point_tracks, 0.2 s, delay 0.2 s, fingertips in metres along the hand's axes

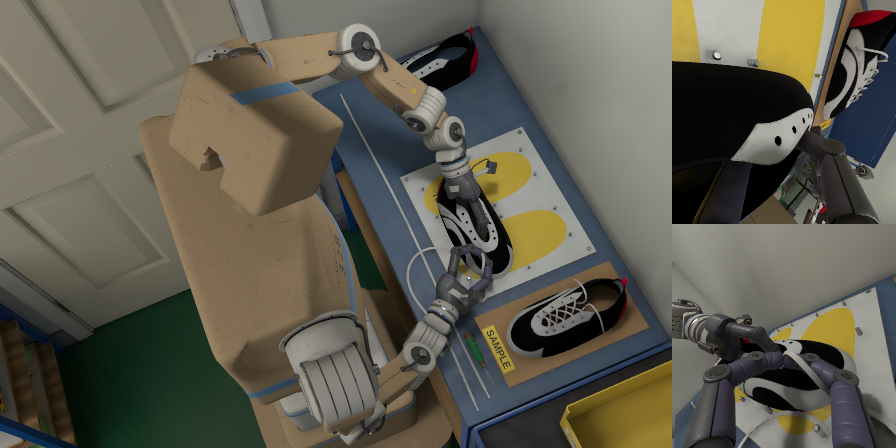R 304 55 1702, 54 -77 34, 71 64 31, 0, tips 0 -7 131, 0 5 131. L 306 22 1744, 37 88 30, 34 17 -92, 0, tips 0 5 147, 0 -6 148. Base. Camera 1660, -12 -41 -90
0: (452.8, 295.7, 1.662)
1: (478.3, 246.5, 1.699)
2: (484.6, 252.5, 1.705)
3 thumb: (0.000, -0.007, 0.131)
4 index: (0.000, 0.005, 0.131)
10: (460.7, 183.0, 1.708)
11: (481.3, 234.3, 1.735)
12: (476.6, 232.5, 1.754)
13 thumb: (0.000, 0.005, 0.147)
14 index: (0.000, -0.006, 0.148)
base: (0.000, 0.000, 0.000)

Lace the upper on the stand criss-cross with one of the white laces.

0: (452.8, 295.8, 1.661)
1: (476.4, 244.7, 1.697)
2: (486.5, 254.5, 1.707)
3 thumb: (0.000, -0.017, 0.130)
4 index: (0.000, 0.015, 0.130)
10: (460.6, 183.0, 1.710)
11: (481.2, 234.3, 1.736)
12: (476.4, 232.5, 1.755)
13 thumb: (0.000, -0.011, 0.139)
14 index: (0.000, 0.017, 0.135)
